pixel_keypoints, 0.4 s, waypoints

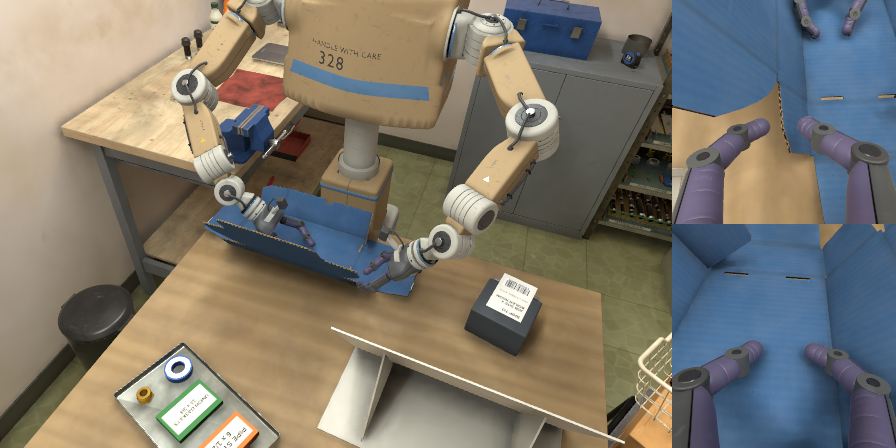R -75 64 1210, 76 61 20, -32 64 -70, 36, tips 0 -27 146, 0 26 146. L 65 117 1064, -65 35 68, 38 -62 69, 24, tips 0 20 146, 0 -20 147. Base. Camera 887, 4 -73 -68

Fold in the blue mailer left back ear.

R432494506472529504465549508t500499501i500498501 L567558554532571549527591550t500500500i500500500 B500500500
